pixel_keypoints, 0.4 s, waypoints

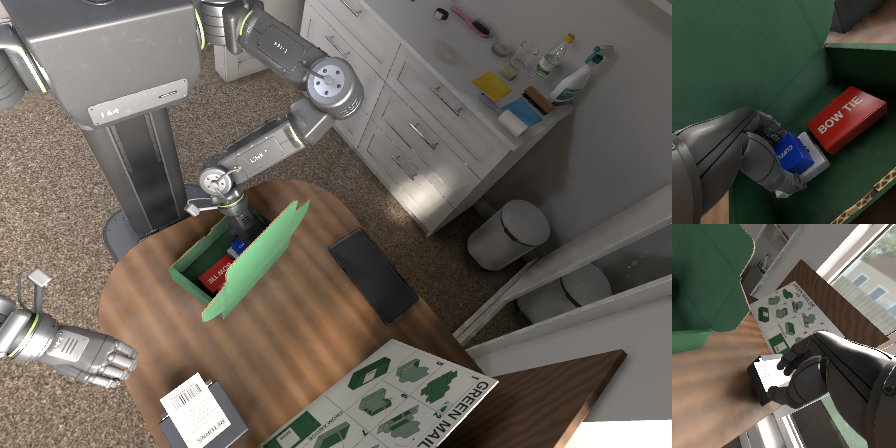R -349 214 608, 4 53 85, 98 16 -14, 24, tips 13 21 104, 17 57 105, 4 57 105, -10 58 102, -23 60 92. L -218 53 902, -22 47 85, -74 -66 17, 54, tips 12 -6 105, 18 -72 105, 4 -73 105, -10 -73 102, -23 -75 92. Base. Camera 888, 22 -47 -86

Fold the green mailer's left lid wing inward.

R238665500271691500297701499t500500500i500500500m500500500r500500500l500500500 L417470456406494462424523463t500495500i500506500m500505500r500505500l500504500 B500500500
